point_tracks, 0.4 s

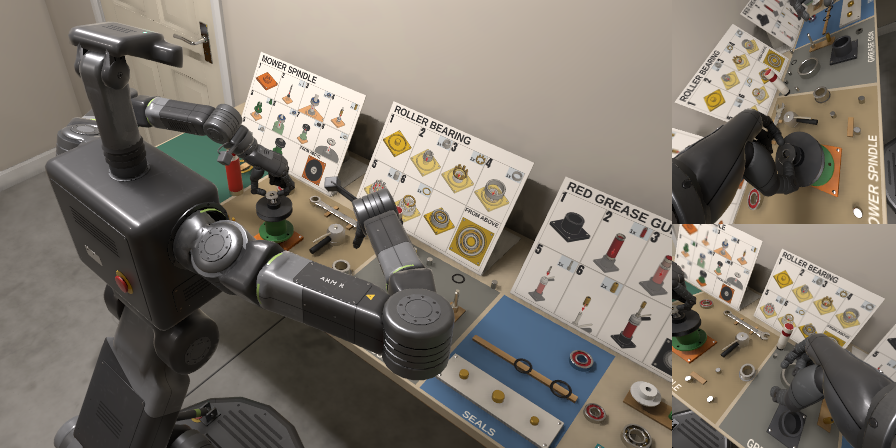R 59 27 1273, -28 60 75, 53 -56 64, 19, tips 15 23 124, 15 71 125, 6 43 74, -10 40 66, -22 39 60. L -153 -70 1472, 1 76 65, -100 -1 4, 18, tips 17 -21 107, 18 -62 108, 6 -45 63, -10 -43 56, -22 -42 51. Base. Camera 1054, 0 -76 -65
0: (381.6, 200.8, 1.183)
1: (357.8, 241.0, 1.260)
2: (366.9, 230.6, 1.285)
3: (0.015, 0.023, 0.124)
4: (0.015, 0.071, 0.125)
5: (0.006, 0.043, 0.074)
6: (-0.010, 0.040, 0.066)
7: (-0.022, 0.039, 0.060)
10: (269.2, 154.5, 1.394)
11: (265.7, 194.8, 1.473)
12: (280.9, 195.0, 1.471)
13: (0.017, -0.021, 0.107)
14: (0.018, -0.062, 0.108)
15: (0.006, -0.045, 0.063)
16: (-0.010, -0.043, 0.056)
17: (-0.022, -0.042, 0.051)
base: (0.000, 0.000, 0.000)

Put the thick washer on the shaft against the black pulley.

0: (381.6, 200.8, 1.183)
1: (357.8, 241.0, 1.260)
2: (366.8, 230.6, 1.285)
7: (-0.021, 0.040, 0.059)
10: (270.7, 156.4, 1.398)
11: (270.2, 196.5, 1.476)
12: (279.2, 196.6, 1.475)
13: (0.015, -0.024, 0.105)
14: (0.019, -0.055, 0.105)
15: (0.006, -0.045, 0.062)
